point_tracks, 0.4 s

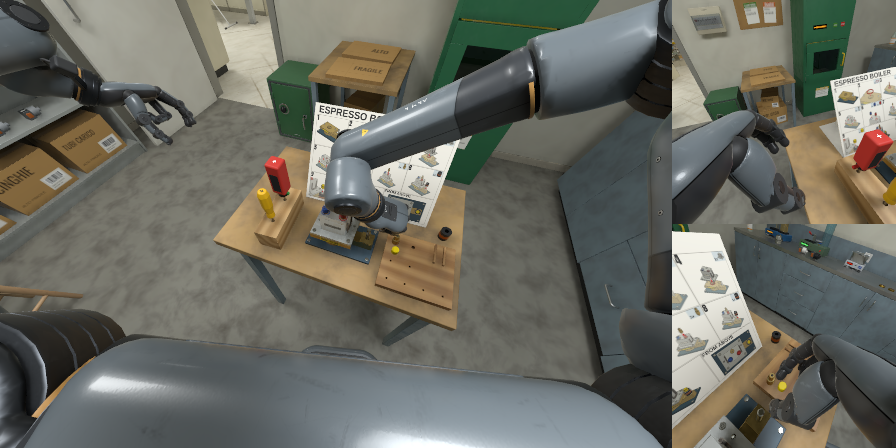R 110 -10 548, -7 23 97, 99 15 4, 14, tips 16 25 123, 25 68 125, 6 43 75, -13 40 66. L -383 -230 541, 48 60 64, -30 79 -53, 61, tips 17 -8 124, 27 -85 125, 6 -86 124, -13 -40 67. Base. Head 5 56. Camera 1434, 0 -56 -83
0: (396.8, 203.4, 0.431)
1: (373.2, 217.9, 0.547)
2: (386.9, 219.9, 0.548)
3: (0.016, 0.025, 0.123)
4: (0.025, 0.068, 0.125)
5: (0.006, 0.043, 0.075)
6: (-0.013, 0.040, 0.066)
10: (122.6, 77.3, 0.465)
11: (164.7, 137.7, 0.520)
12: (187.2, 118.7, 0.563)
13: (0.017, -0.008, 0.124)
14: (0.027, -0.085, 0.125)
15: (0.006, -0.086, 0.124)
16: (-0.013, -0.040, 0.067)
base: (0.000, 0.000, 0.000)
head: (0.093, 0.977)

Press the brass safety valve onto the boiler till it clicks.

0: (422.8, 242.8, 0.462)
1: (395.1, 234.9, 0.580)
2: (407.3, 237.9, 0.583)
10: (122.5, 77.3, 0.465)
11: (164.6, 137.8, 0.520)
12: (187.1, 118.7, 0.563)
13: (0.017, -0.008, 0.123)
16: (-0.013, -0.041, 0.066)
